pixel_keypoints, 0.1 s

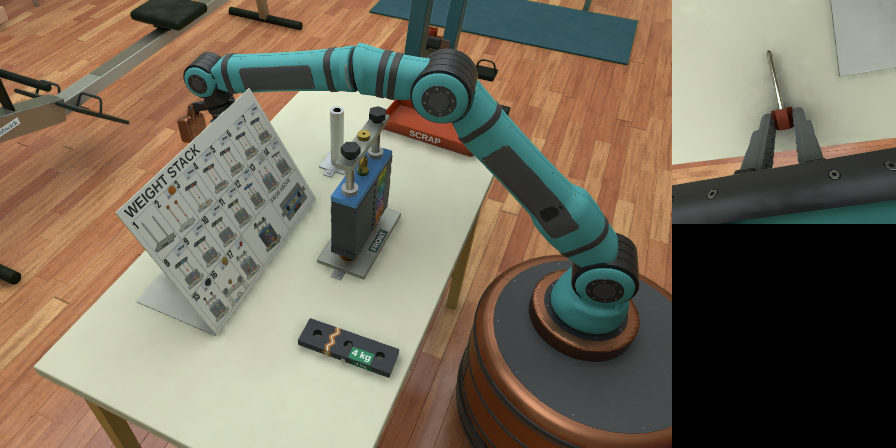R -228 -176 1447, 32 76 57, -38 66 -65, 21. Base. Camera 914, 0 -71 -71

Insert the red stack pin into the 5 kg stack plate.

R390329496413385494407396497 B500500500
